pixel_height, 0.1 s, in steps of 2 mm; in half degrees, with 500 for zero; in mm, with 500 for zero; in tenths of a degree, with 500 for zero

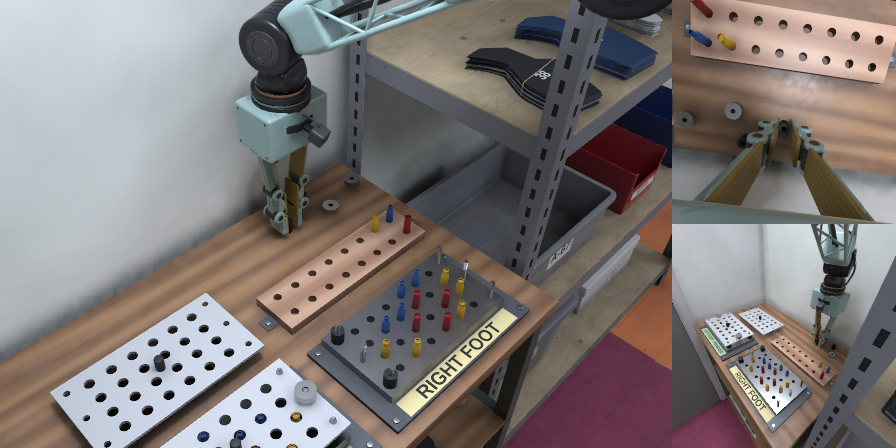R -74 804 896, 0 100 0, -71 0 -70, 19. Base. Camera 1688, 1 68 74, 100 -1 0

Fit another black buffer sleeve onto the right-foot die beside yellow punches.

R286212445500500500497 B500500500
